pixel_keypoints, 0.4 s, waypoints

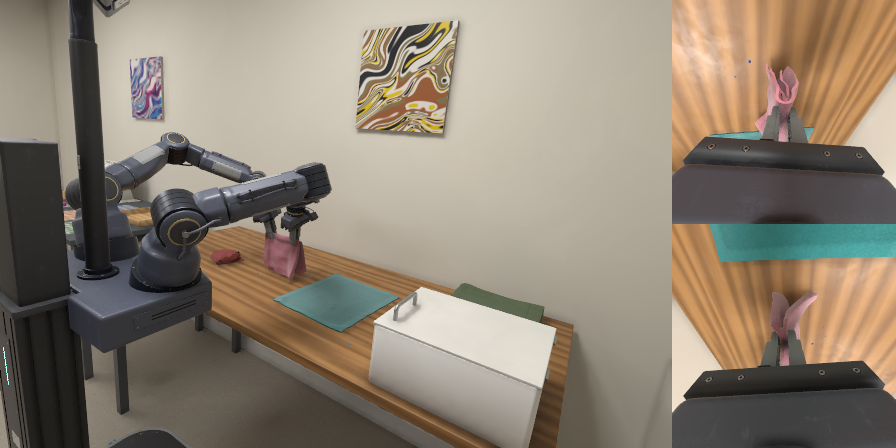R -157 66 1389, -9 86 50, -57 36 -74, 11. L -251 44 1452, 20 93 31, 57 -37 73, 11. Base. Camera 550, 8 -97 -23

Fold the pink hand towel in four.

R455491489460526498456530505 L424479491438516498435520506 B500500500
